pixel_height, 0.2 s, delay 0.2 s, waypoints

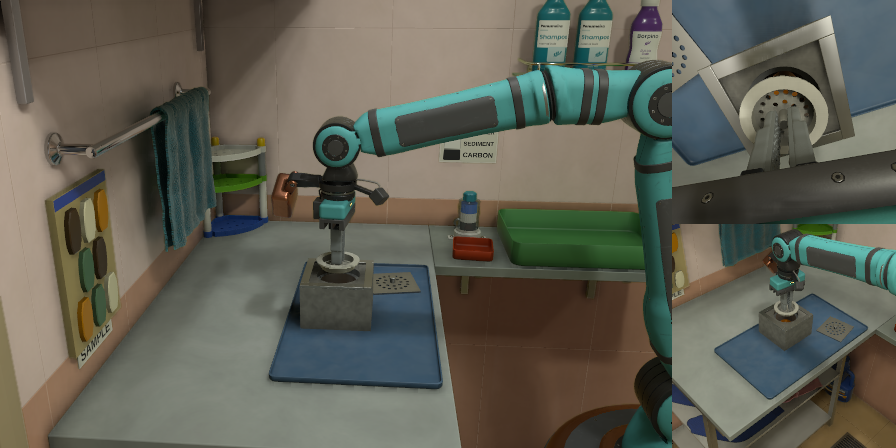R 4 479 1171, 0 100 0, -21 0 -98, 9. Camera 607, 0 33 94, 100 0 0

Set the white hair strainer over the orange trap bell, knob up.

R337267104500500499491
